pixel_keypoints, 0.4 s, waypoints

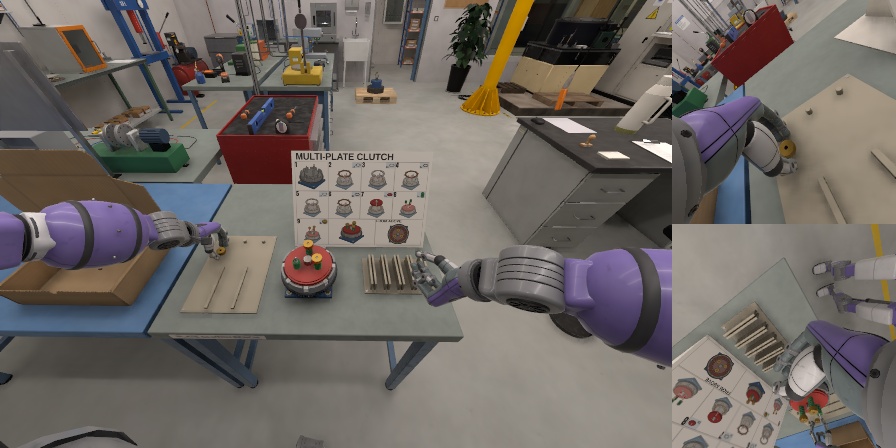R 186 91 500, -38 -38 85, -3 92 40, 14, tips 14 23 124, 24 50 125, 7 52 125, -10 43 56. L -366 81 707, 0 71 70, -1 70 -71, 38, tips 15 -20 124, 24 -73 126, 6 -73 125, -10 -40 66. Base. Head 14 45. Camera 1437, 0 -71 -70

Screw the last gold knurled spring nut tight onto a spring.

R628613499583548497580571502t500500500i500500501m500500500r500499501 L368497504381546508387529499t500495500i500505500m500505500r500500500 B500500500
